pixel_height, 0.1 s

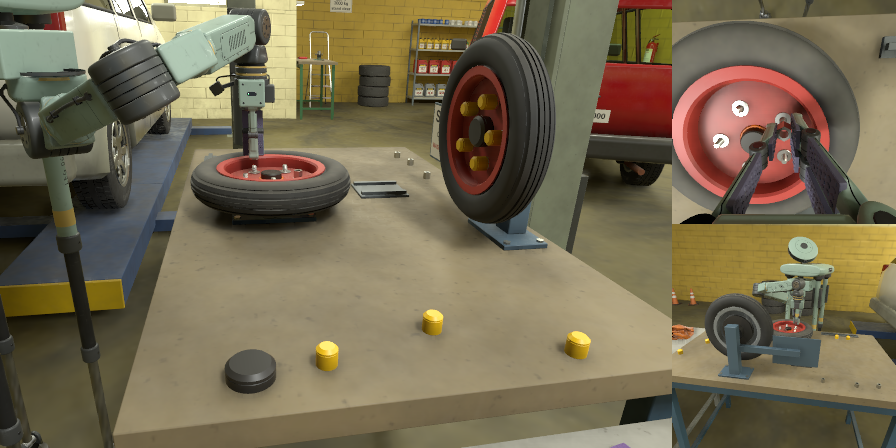R -171 232 1056, 0 100 0, -16 0 99, 16. Base. Camera 357, 1 35 93, 100 -3 0

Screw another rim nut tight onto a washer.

R252151118499496500494 B500500500
